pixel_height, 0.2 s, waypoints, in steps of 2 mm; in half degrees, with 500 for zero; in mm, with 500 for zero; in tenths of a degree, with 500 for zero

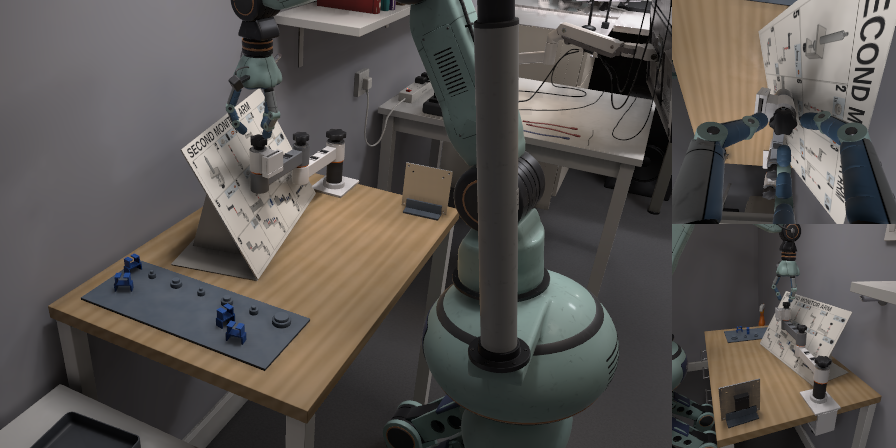R -137 478 1275, 0 100 0, -63 0 77, 43, tips 0 -30 147, 26 15 147, -25 15 147. Base. Camera 1529, 2 48 88, 100 -5 0

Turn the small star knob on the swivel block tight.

R257127524500500500499t500500500i500500500m500500500 B500500500
